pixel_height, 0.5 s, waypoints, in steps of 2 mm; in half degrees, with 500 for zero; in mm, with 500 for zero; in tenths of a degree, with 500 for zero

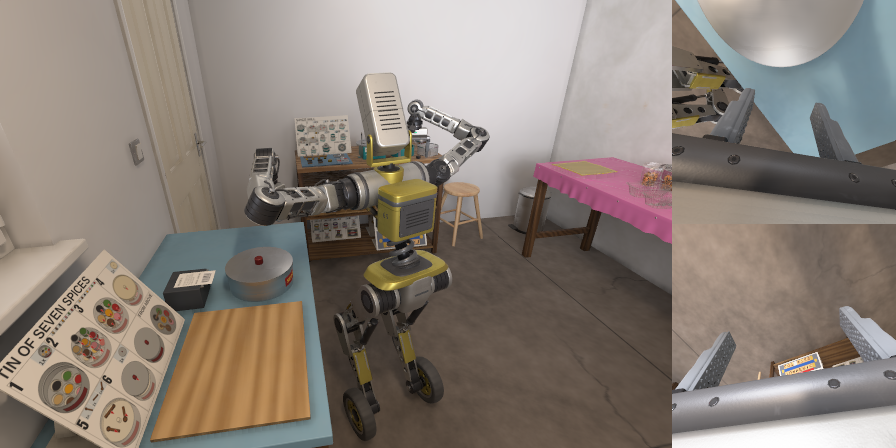R 337 430 1595, 0 100 0, -100 0 7, 110. L -242 506 1133, 0 100 0, -82 0 57, 60. Base. Camera 1508, -2 43 90, 100 4 0

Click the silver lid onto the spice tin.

done
